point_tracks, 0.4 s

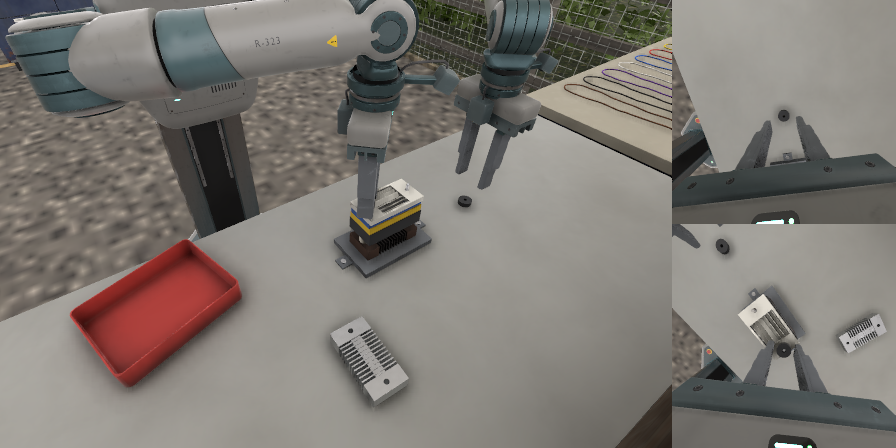R 50 -37 592, 1 71 70, -19 69 -70, 37. L 261 -95 715, 1 72 70, 53 59 -61, 45. Base. Camera 512, -1 -72 -70
0: (371.0, 132.2, 0.508)
1: (368.9, 188.2, 0.612)
2: (363.9, 211.6, 0.573)
10: (490.2, 115.0, 0.631)
11: (485.9, 182.0, 0.695)
12: (459.8, 164.5, 0.735)
base: (0.000, 0.000, 0.000)

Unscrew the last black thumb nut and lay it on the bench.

0: (370.7, 132.4, 0.508)
1: (383.1, 196.0, 0.598)
2: (349.1, 203.4, 0.586)
10: (490.0, 115.1, 0.632)
11: (485.8, 182.0, 0.695)
12: (459.7, 164.6, 0.735)
